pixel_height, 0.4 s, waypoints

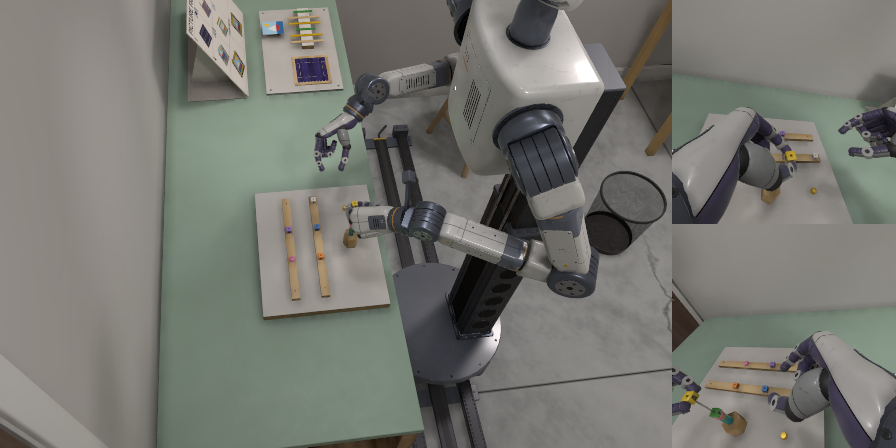R 30 1197 977, 2 67 -74, -100 1 -3, 20, tips 15 22 124, 15 71 126, 6 43 74, -10 40 66, -21 39 60. L 88 1191 846, -24 64 73, 95 0 31, 3, tips 15 -33 124, 16 -58 126, 6 -45 63, -10 -43 56, -22 -42 51. Base. Camera 1388, 3 83 55, 100 -3 0

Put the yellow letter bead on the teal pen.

R330165190500499501499t500500500i501501500m500500500r500500499l501500499 L354207188500500500497t501493498i501508498m500500500r500501501l501502502 B500499500
